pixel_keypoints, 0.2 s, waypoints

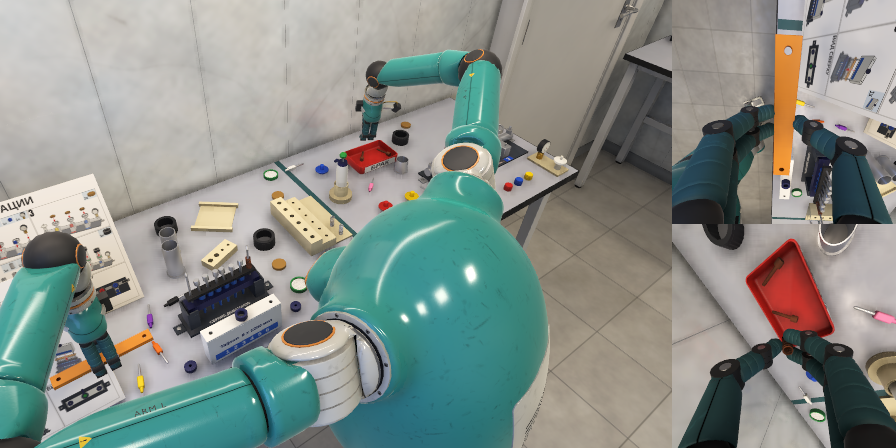R 90 -277 1505, -10 49 86, 9 87 -48, 1, tips 0 -10 145, 12 8 147, -12 9 146. L -387 219 819, -4 74 67, -60 -56 57, 17, tips 0 17 145, 12 -16 146, -12 -16 146. Base. Camera 924, 4 -74 -67

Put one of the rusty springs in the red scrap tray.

R541333527534370523535374526t500502499i500498499m500498500 L247627501266688495270702505t500484493i500511496m500512496 B500500500
